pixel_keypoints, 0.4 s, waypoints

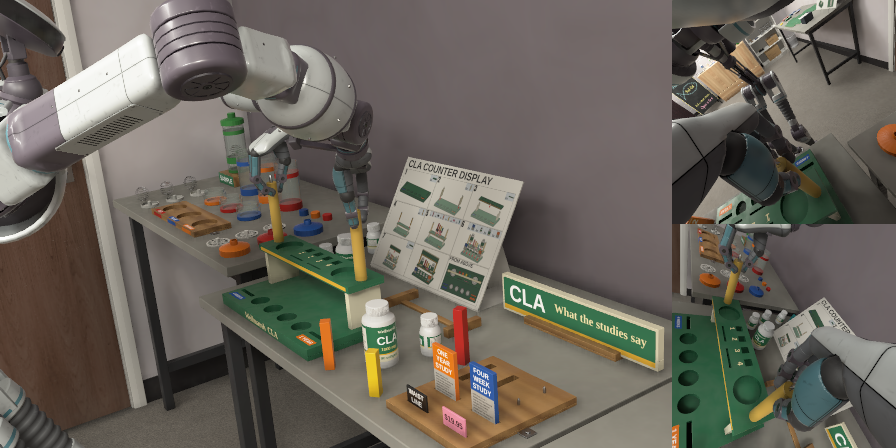R 38 -15 1674, 9 95 29, 19 -31 93, 14, tips 21 42 152, 34 76 154, 8 76 154. L -152 -89 1982, 10 95 29, 87 -23 44, 10, tips 30 -42 153, 35 -76 155, 7 -69 153. Base. Camera 744, -10 -95 -29

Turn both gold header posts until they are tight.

R511402500515489504520485495t504525490i498487495m500488495 L429370500439442499432445502t484476490i496519493m501507496 B500500500
